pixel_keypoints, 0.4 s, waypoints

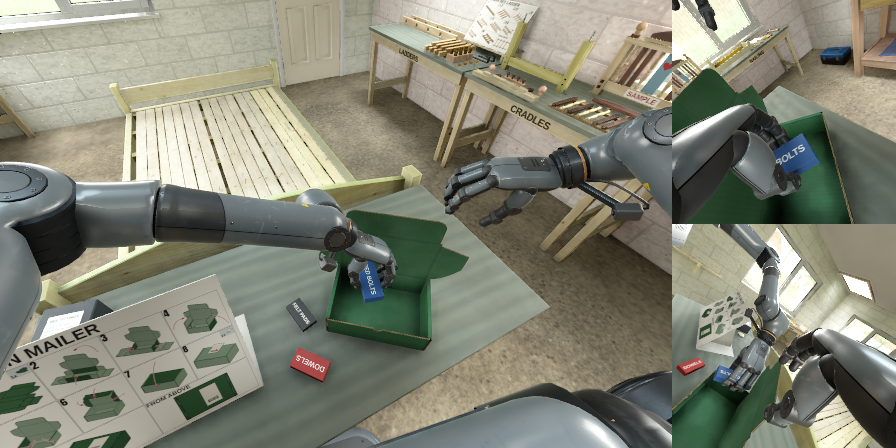R 240 -21 496, -41 56 72, -90 -38 -21, 60, tips 16 8 123, 27 85 125, 6 85 124, -16 85 121. L 77 127 611, 2 77 64, -99 11 -11, 39, tips 17 -18 123, 26 -73 124, 6 -73 125, -15 -73 121. Base. Head -15 48. Camera 1506, 0 -67 -74

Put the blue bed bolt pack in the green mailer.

R692410500650495501613467499t500500500i500500500r500500500 L569555582553607577572606569t500494499i500502500m500501500r500502499 B500500500
